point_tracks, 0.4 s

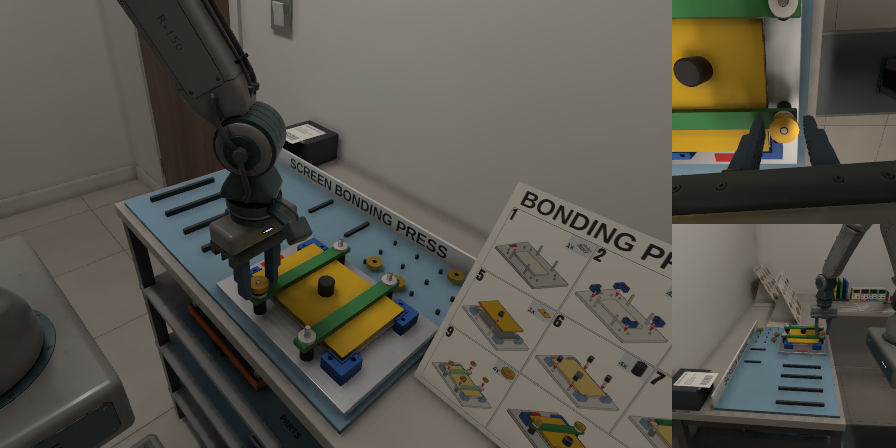R -113 84 595, -7 81 58, -66 40 -64, 39. Base. Camera 1323, 7 -81 -58
0: (254.0, 212.7, 0.525)
1: (272.9, 270.9, 0.614)
2: (241.1, 290.7, 0.576)
base: (0.000, 0.000, 0.000)

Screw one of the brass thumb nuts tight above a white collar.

0: (254.3, 212.1, 0.525)
1: (255.8, 266.6, 0.618)
2: (259.3, 294.7, 0.572)
